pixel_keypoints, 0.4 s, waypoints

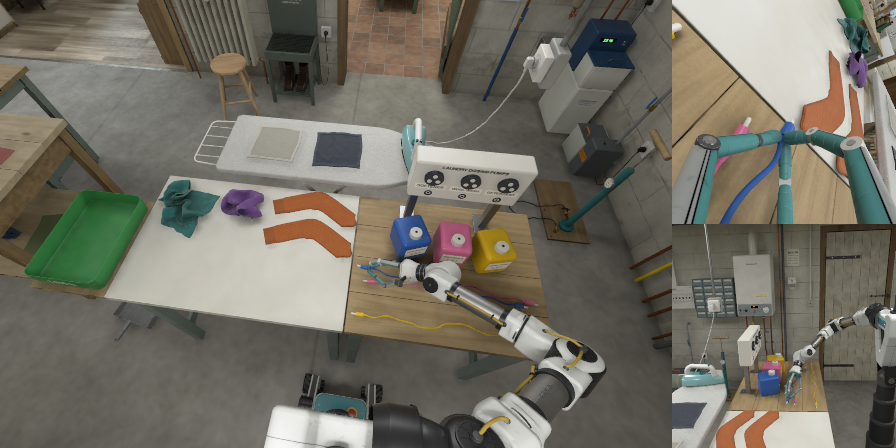R 128 165 1183, -72 2 69, 10 -98 14, 4, tips 0 -10 199, 5 3 198, -8 6 199. Base. Camera 1145, 0 -53 -85

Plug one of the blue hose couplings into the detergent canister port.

R561568495533566496533561494t500504499i500500500m505496498 B500500500
